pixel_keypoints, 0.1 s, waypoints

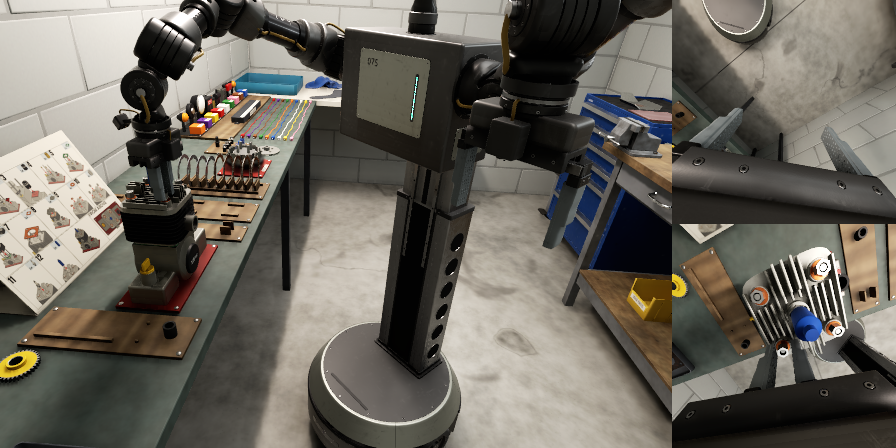R -354 -67 859, -4 87 49, 22 -47 85, 21. L 193 -12 483, -5 87 49, 63 40 -66, 110. Base. Camera 1442, 5 -87 -49

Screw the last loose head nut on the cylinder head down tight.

R318367499329456503328445496 L693328500 B500500500
